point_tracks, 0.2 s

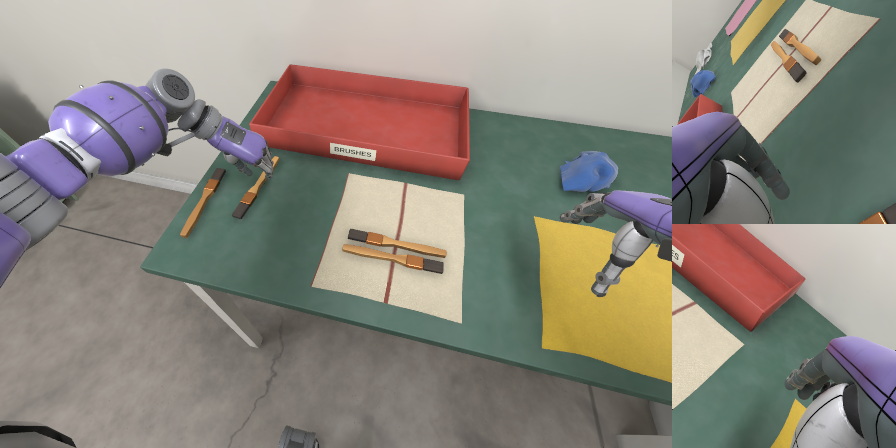R 357 36 420, 0 57 82, 12 -82 56, 96, tips 15 -12 123, 21 106 124, 4 106 125, -13 107 122. L -177 -115 663, 7 35 93, -97 -19 14, 19, tips 15 -24 124, 15 -70 125, 6 -44 74, -10 -40 66. Base. Head 15 55. Camera 548, 0 -57 -82
0: (661.0, 193.9, 0.321)
1: (599.8, 286.4, 0.387)
2: (570.7, 215.9, 0.453)
3: (0.015, -0.012, 0.123)
4: (0.021, 0.106, 0.124)
5: (0.004, 0.106, 0.125)
6: (-0.013, 0.107, 0.122)
10: (236.7, 139.5, 0.551)
11: (248.9, 170.9, 0.665)
12: (264.8, 173.8, 0.660)
13: (0.015, -0.024, 0.124)
14: (0.015, -0.070, 0.125)
15: (0.006, -0.044, 0.074)
16: (-0.010, -0.040, 0.066)
base: (0.000, 0.000, 0.000)
head: (0.261, 0.961)

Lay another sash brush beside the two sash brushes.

0: (661.0, 194.0, 0.321)
1: (599.8, 286.4, 0.387)
2: (570.7, 215.9, 0.453)
10: (228.7, 140.8, 0.559)
11: (243.7, 170.3, 0.675)
12: (258.7, 174.2, 0.668)
13: (0.015, -0.023, 0.124)
15: (0.006, -0.044, 0.073)
